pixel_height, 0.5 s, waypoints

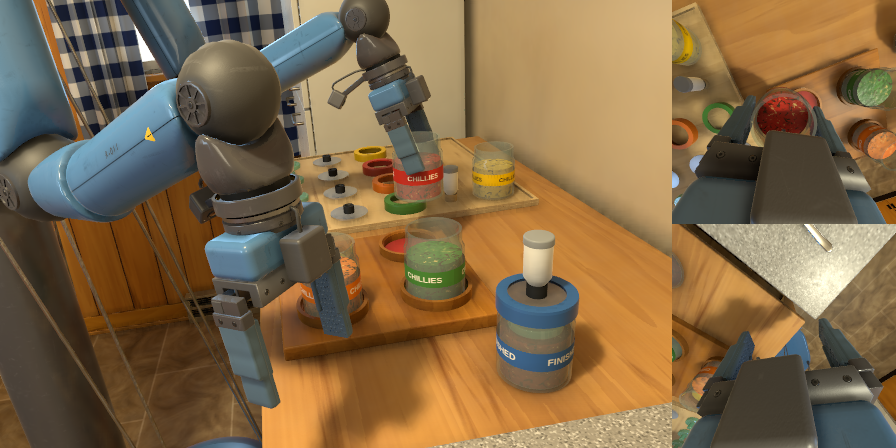R -59 285 393, 12 99 -8, -57 0 -82, 94. L 106 256 834, 31 94 -13, -39 0 -92, 78. Base. Camera 410, -4 39 92, 99 10 0

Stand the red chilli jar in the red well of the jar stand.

R300352125 L409194112500511500490 B500500500
